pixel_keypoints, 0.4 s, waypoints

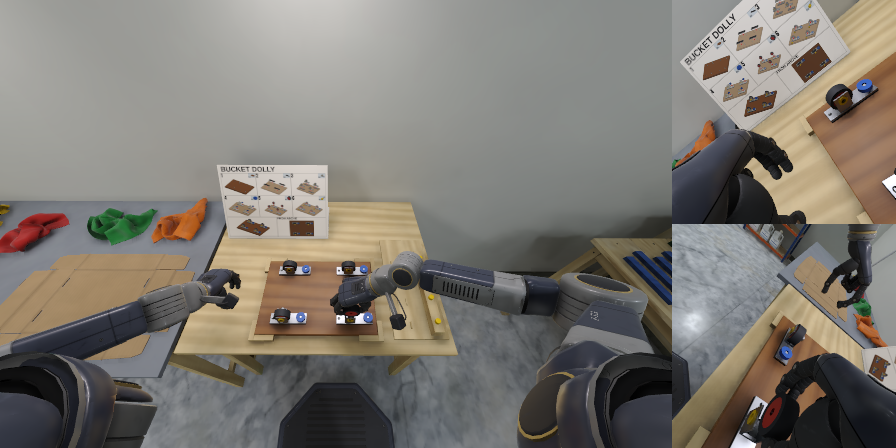R 43 248 649, 0 65 76, -100 -1 0, 44, tips 15 16 124, 24 76 125, 6 76 125, -10 43 55, -22 42 50. L -301 204 644, 0 66 75, 0 75 -66, 42, tips 15 -18 124, 24 -75 125, 6 -76 125, -10 -40 66, -21 -40 59. Base. Head 0 49. Camera 757, 0 -66 -75

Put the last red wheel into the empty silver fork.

R516600507522626506505626506t502520496i499490498m499489497r500500500l501499500 L378574500392622495398587504t500500500i500500500m500500500r500500499l500500500 B500500500 E500500
